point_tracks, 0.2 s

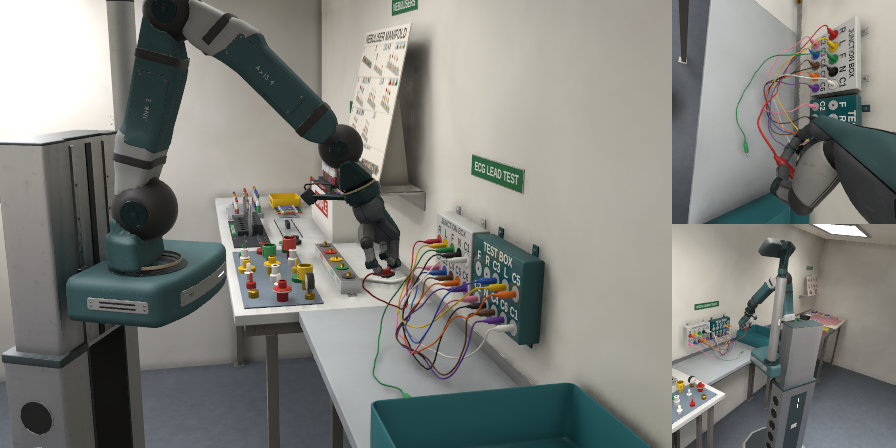R 81 93 1182, 6 93 -35, 64 24 73, 0, tips 17 36 105, 20 56 107, 6 45 63. Base. Camera 575, 0 -98 -22
0: (376.6, 212.4, 1.225)
1: (378.9, 276.1, 1.175)
2: (385.7, 278.2, 1.190)
3: (0.017, 0.036, 0.105)
4: (0.020, 0.056, 0.107)
5: (0.006, 0.045, 0.063)
base: (0.000, 0.000, 0.000)

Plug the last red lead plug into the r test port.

0: (381.5, 203.5, 1.236)
1: (387.3, 265.1, 1.182)
2: (392.5, 267.8, 1.198)
3: (0.020, 0.049, 0.099)
4: (0.021, 0.043, 0.100)
5: (0.006, 0.045, 0.062)
